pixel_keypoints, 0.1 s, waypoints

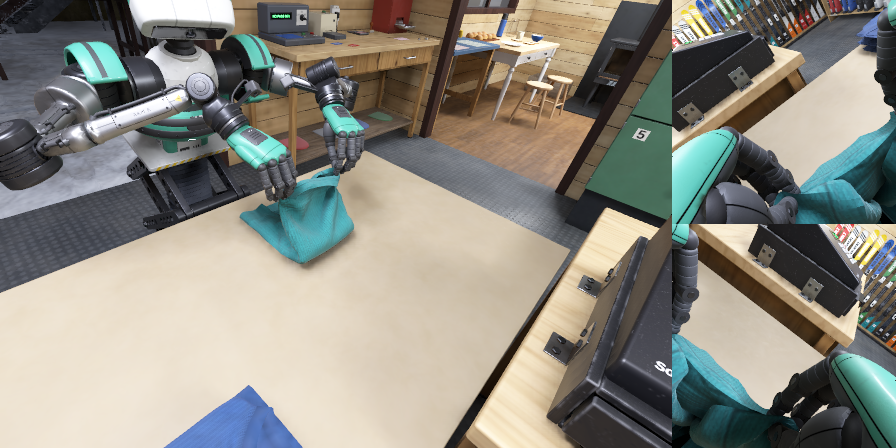R -108 -70 681, 17 78 60, 84 21 -50, 0, tips 18 47 121, 24 59 126, 3 56 125, -13 51 122, -28 54 109. L 0 -129 771, -9 92 38, -57 -36 74, 0, tips 16 -49 121, 22 -60 126, 4 -56 125, -12 -52 122, -28 -53 109. Base. Camera 1331, 9 -79 -61

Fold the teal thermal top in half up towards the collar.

R430367498444449499451451499t502526485i496480492m501492496r500500500 L506335498497416499502419500t501495497i498512496m500504497r500500500l500500500 B501500500
